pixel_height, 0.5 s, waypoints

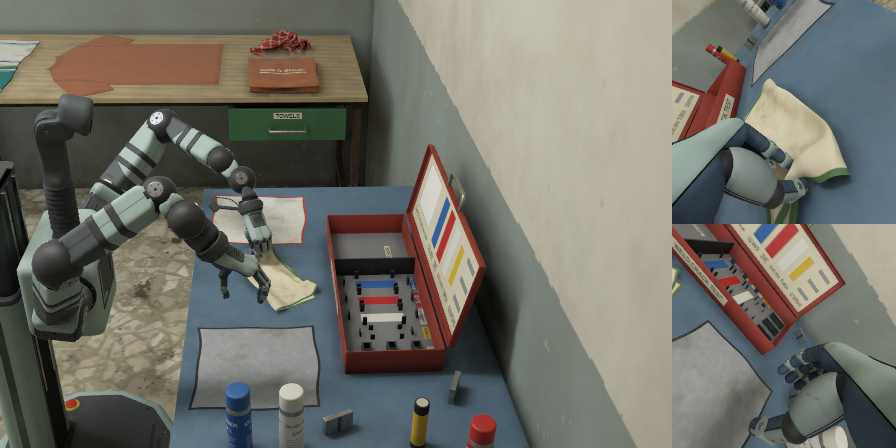R -156 921 1257, 0 100 0, 100 0 8, 53, tips 12 7 104, 18 72 106, 3 73 105, -11 73 102. L -170 1119 1678, 2 100 -1, -49 2 87, 5, tips 12 -22 105, 14 -44 106, 5 -37 62, -8 -34 56. Base. Camera 1132, 1 52 86, 100 -3 0

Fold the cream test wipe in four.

R243292210500500499499t500500500i500500500m500500500r500500500 L257258012500500500495t500490499i501505499m500501500r500500500 B500500500
